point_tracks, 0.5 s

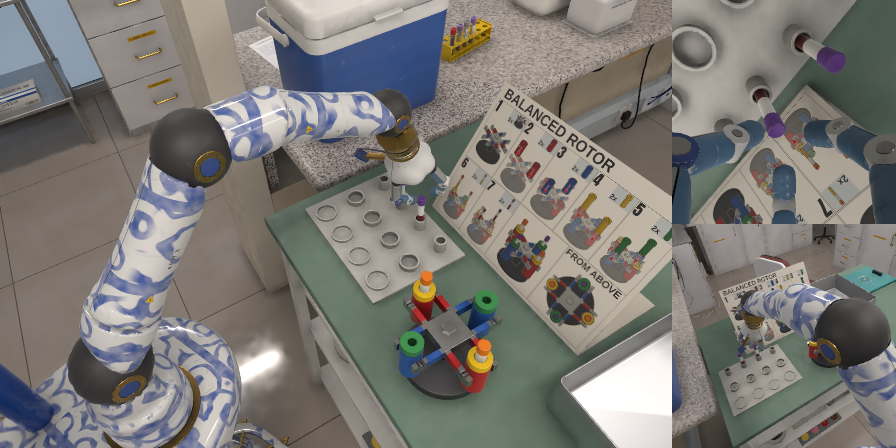R 167 -68 1018, 34 42 84, 70 -71 7, 34, tips 0 -25 146, 21 13 146, -21 13 146. Camera 1741, -7 -65 -76
0: (406.1, 156.4, 0.917)
1: (410.7, 198.2, 1.017)
2: (429.5, 178.7, 1.020)
3: (0.000, -0.025, 0.146)
4: (0.021, 0.013, 0.146)
5: (-0.021, 0.013, 0.146)

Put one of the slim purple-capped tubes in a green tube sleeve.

0: (406.1, 167.7, 0.937)
1: (412.6, 205.8, 1.037)
2: (427.9, 189.8, 1.040)
3: (0.000, -0.021, 0.147)
4: (0.016, 0.010, 0.146)
5: (-0.018, 0.011, 0.146)
